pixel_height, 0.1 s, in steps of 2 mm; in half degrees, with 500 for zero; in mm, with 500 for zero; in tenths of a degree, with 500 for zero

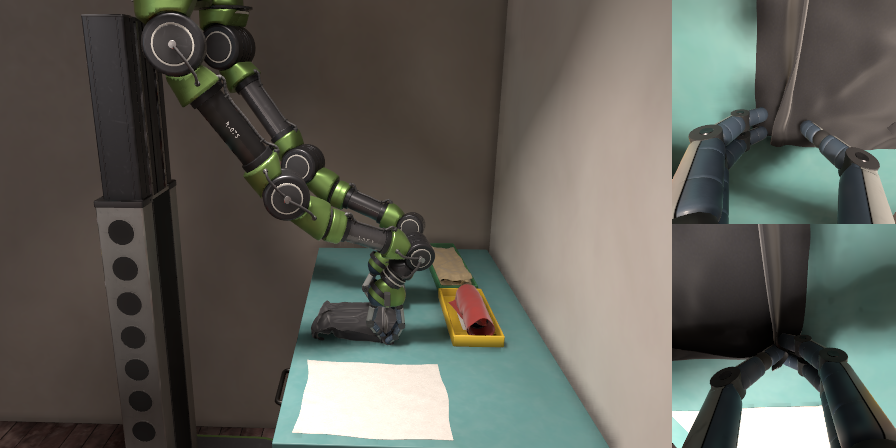R 123 674 1285, 2 100 0, 100 -2 -5, 0, tips 0 -8 145, 12 2 146, -12 4 146. L 132 673 1487, 1 100 0, -100 1 5, 36, tips 0 27 145, 12 -26 147, -12 -26 147. Base. Camera 1491, 0 28 96, 100 1 0

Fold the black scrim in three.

R386336408500500500500t500523487i500482490m500483491 L383302408500500500501t500500500i500500500m500500500 B500500500
